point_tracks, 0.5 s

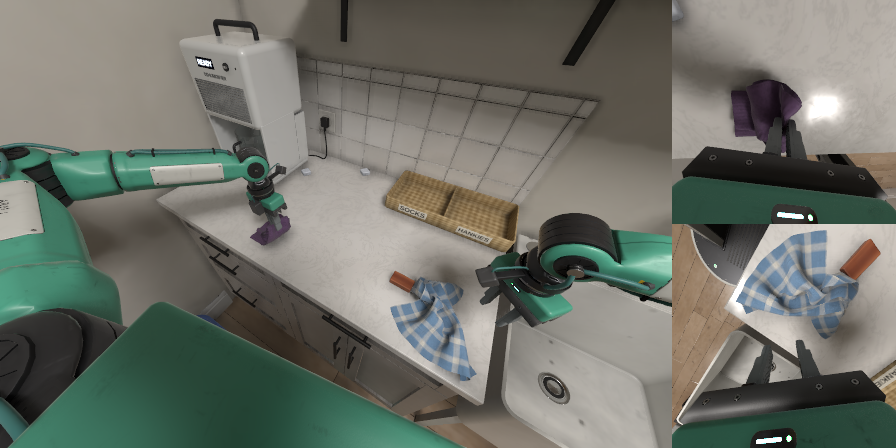R 320 174 460, 0 69 73, -27 -70 66, 35. L -185 4 708, 12 73 67, 79 35 -51, 7. Base. Head 22 46. Camera 576, 0 -69 -72
0: (531.5, 278.9, 0.373)
1: (504.4, 322.7, 0.442)
2: (484.6, 296.7, 0.478)
10: (262.5, 192.5, 0.628)
11: (278.2, 225.7, 0.702)
12: (272.5, 222.7, 0.715)
base: (0.000, 0.000, 0.000)
head: (0.384, 0.803)

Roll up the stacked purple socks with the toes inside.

0: (531.1, 278.7, 0.374)
1: (504.1, 322.5, 0.443)
2: (484.3, 296.5, 0.479)
10: (229.4, 189.0, 0.678)
11: (260.6, 216.6, 0.721)
12: (256.8, 218.4, 0.736)
head: (0.382, 0.803)
